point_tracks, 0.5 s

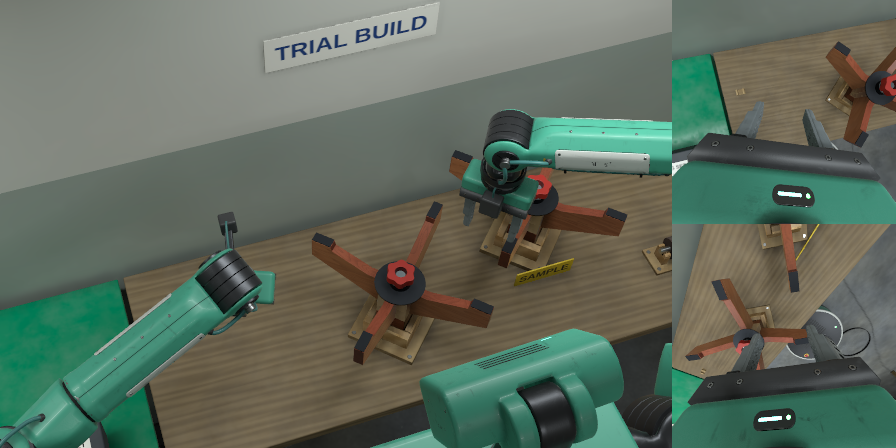R 254 2 1582, -1 60 80, 90 35 -25, 66. L -147 103 1522, 0 11 99, 100 7 -1, 58. Base. Camera 2368, 2 -58 -81
0: (500.1, 178.0, 1.486)
1: (465.1, 215.2, 1.593)
2: (514.1, 233.6, 1.571)
10: (234.4, 284.4, 1.402)
11: (266.9, 289.5, 1.521)
12: (217.5, 286.2, 1.522)
base: (0.000, 0.000, 0.000)

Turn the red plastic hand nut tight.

done
